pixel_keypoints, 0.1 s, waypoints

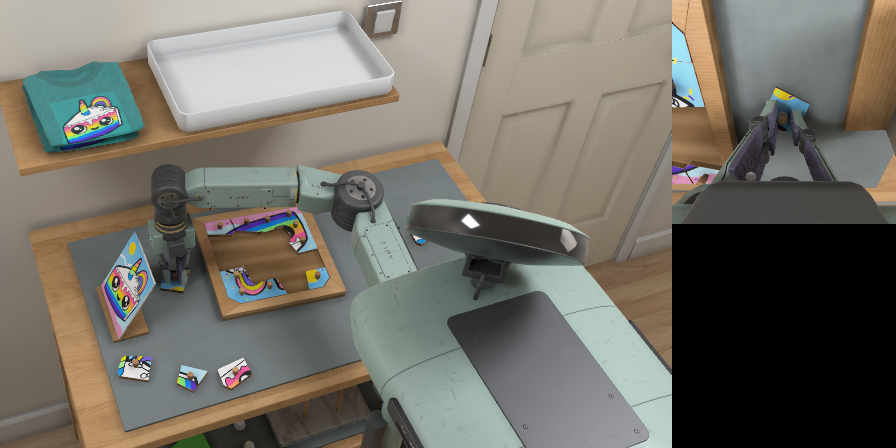R -340 103 1868, -9 70 71, -93 19 -31, 16. Base. Camera 1463, 9 -70 -71

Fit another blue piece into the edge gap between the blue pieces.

R336512500345569499332573501 B500500500
